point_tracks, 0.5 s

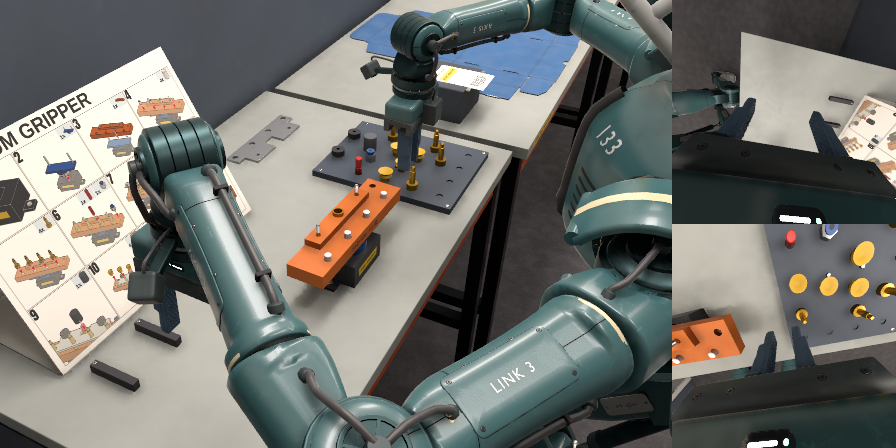R 119 -109 1180, 0 80 60, 46 -53 71, 23. L -136 112 731, -2 81 59, -88 -30 38, 76. Base. Camera 699, 0 -80 -60
0: (411.8, 90.7, 1.109)
1: (402.0, 163.0, 1.165)
2: (412.0, 151.1, 1.195)
10: (190.1, 239.7, 0.660)
11: (165.3, 316.3, 0.749)
12: (240.9, 349.6, 0.713)
base: (0.000, 0.000, 0.000)

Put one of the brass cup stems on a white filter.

0: (417.9, 90.7, 1.140)
1: (408.1, 161.1, 1.197)
2: (417.7, 149.4, 1.227)
10: (190.0, 239.8, 0.660)
11: (165.2, 316.4, 0.749)
12: (240.8, 349.7, 0.713)
